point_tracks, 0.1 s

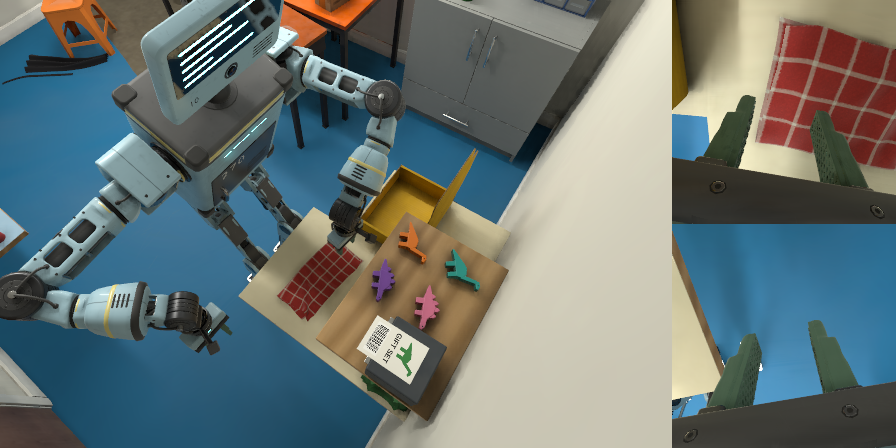R -312 312 1035, 18 55 82, -60 72 -35, 40. L 30 68 1219, 2 46 89, -68 66 -33, 46. Base. Camera 1936, -3 -46 -89
0: (199.4, 322.9, 0.937)
1: (227.8, 328.8, 1.046)
2: (212.3, 346.9, 1.024)
10: (344.4, 227.1, 1.113)
11: (337.5, 251.2, 1.209)
12: (351.4, 237.1, 1.230)
base: (0.000, 0.000, 0.000)

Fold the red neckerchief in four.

0: (199.3, 323.0, 0.937)
1: (227.8, 328.9, 1.046)
2: (212.3, 347.0, 1.024)
10: (344.9, 227.5, 1.113)
11: (338.2, 251.0, 1.210)
12: (351.2, 237.7, 1.230)
